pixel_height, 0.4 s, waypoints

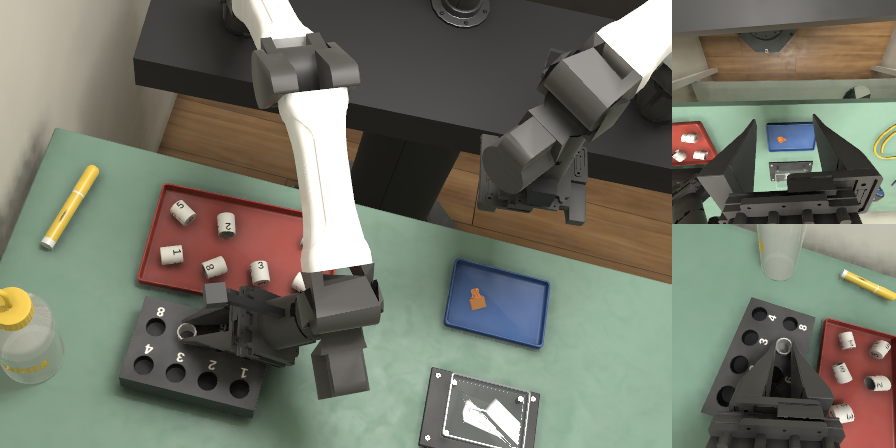R -23 1063 370, -69 72 2, 0 -4 100, 21. L 368 1002 571, 2 100 -5, 99 -3 -12, 75. Camera 1120, 12 89 44, 99 -14 0

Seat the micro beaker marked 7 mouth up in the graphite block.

R191328057500500500516 L517174118500499500500
